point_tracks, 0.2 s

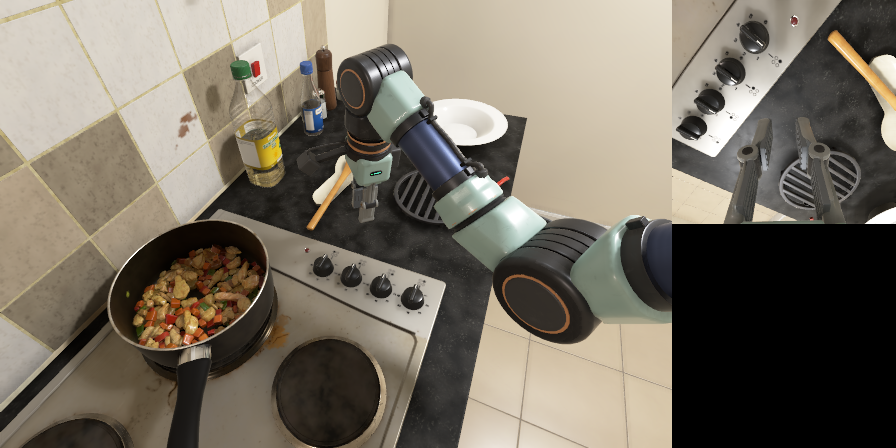R 47 -30 623, 0 64 77, -29 -74 61, 24. Base. Camera 537, -6 -69 -72
0: (366.9, 151.2, 0.531)
1: (366.4, 214.8, 0.610)
2: (357.9, 197.0, 0.636)
base: (0.000, 0.000, 0.000)

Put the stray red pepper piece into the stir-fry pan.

0: (396.9, 143.5, 0.553)
1: (394.6, 205.5, 0.633)
2: (384.0, 189.2, 0.659)
